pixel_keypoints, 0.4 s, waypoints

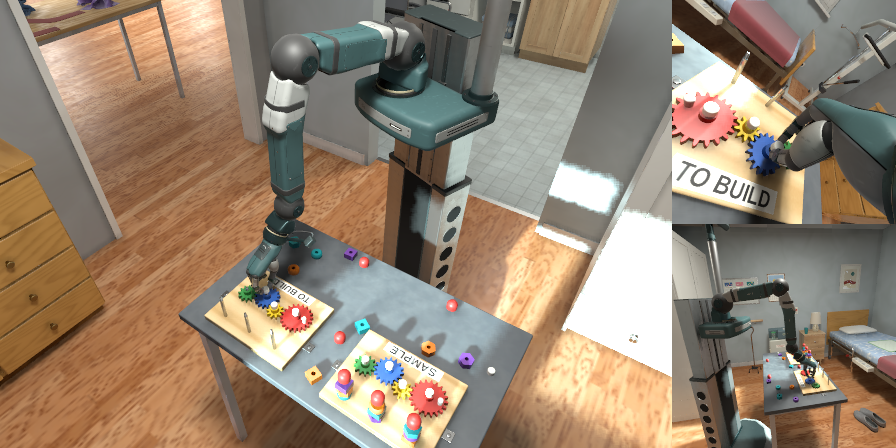R -185 166 1240, 2 74 67, -73 47 -50, 4, tips 16 35 124, 15 63 125, 7 45 63. Base. Camera 1020, -2 -74 -67

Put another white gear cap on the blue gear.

R424549505432593503428598506t501509497i501490497m500500500 B500500500
